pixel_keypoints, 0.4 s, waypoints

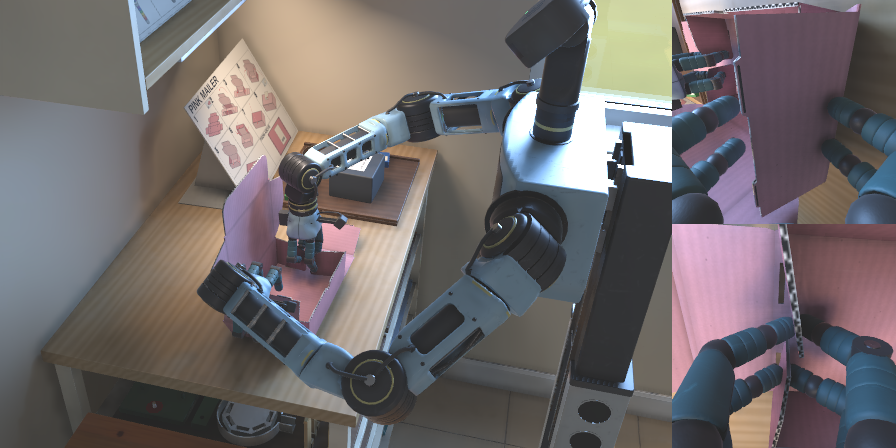R -61 80 1675, 4 83 56, -24 55 -80, 0, tips 19 2 126, 19 15 131, -19 7 117, -19 -7 118. L -131 151 1446, 20 23 95, -24 95 -18, 59, tips 18 38 120, 19 -38 120, -19 -38 120, -19 38 120. Base. Camera 1062, 1 -82 -58

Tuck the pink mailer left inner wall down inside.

R467486500472551500469559500t500514490i500485495m500491494r500511494 L410601498429623505436566495t500500500i500500500m500500500r500499500 B500500500
